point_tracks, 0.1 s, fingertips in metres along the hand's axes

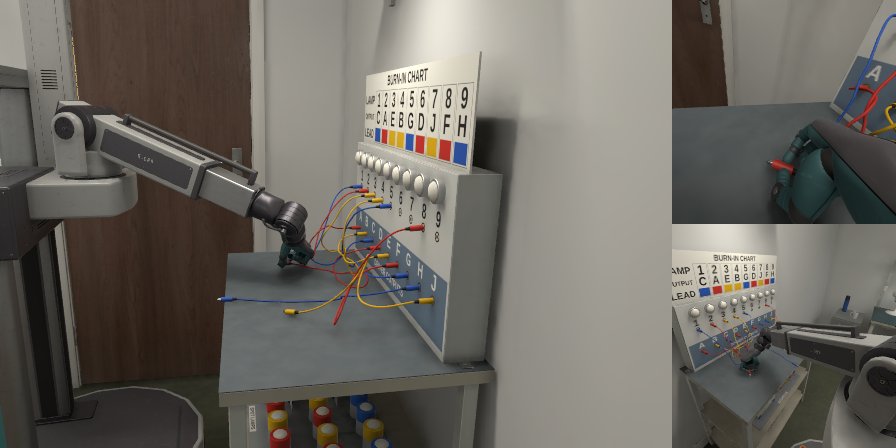R -146 122 1433, -39 82 42, 51 -19 84, 0, tips 17 37 104, 19 58 103, 7 33 70, -8 28 64, -17 31 56. Base. Camera 469, 2 -97 -23
0: (299.6, 231.3, 1.382)
1: (282.9, 265.8, 1.424)
2: (286.9, 264.0, 1.441)
3 thumb: (0.017, 0.037, 0.104)
4 index: (0.019, 0.058, 0.103)
5 middle: (0.007, 0.033, 0.070)
6 ring: (-0.008, 0.028, 0.064)
7 little: (-0.017, 0.031, 0.056)
base: (0.000, 0.000, 0.000)

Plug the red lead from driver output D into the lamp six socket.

0: (299.7, 230.9, 1.382)
1: (282.9, 265.4, 1.424)
2: (287.0, 263.6, 1.441)
3 thumb: (0.018, 0.043, 0.101)
4 index: (0.020, 0.054, 0.101)
6 ring: (-0.008, 0.029, 0.063)
7 little: (-0.016, 0.031, 0.058)
